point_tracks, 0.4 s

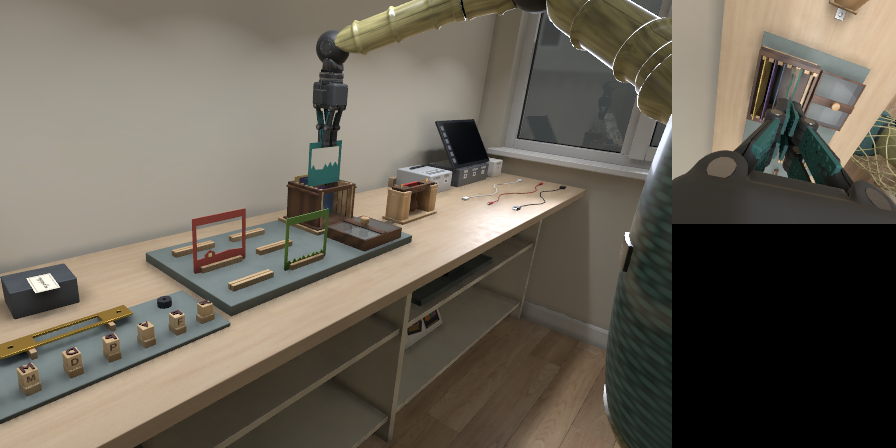R -23 -228 1196, -7 94 32, 75 26 -61, 1. Camera 424, 7 -95 -32
0: (329.3, 92.8, 1.158)
1: (323.5, 138.3, 1.202)
2: (329.3, 139.4, 1.190)

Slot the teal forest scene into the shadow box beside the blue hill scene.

0: (327.9, 115.2, 1.175)
1: (322.6, 159.2, 1.220)
2: (327.9, 160.5, 1.208)
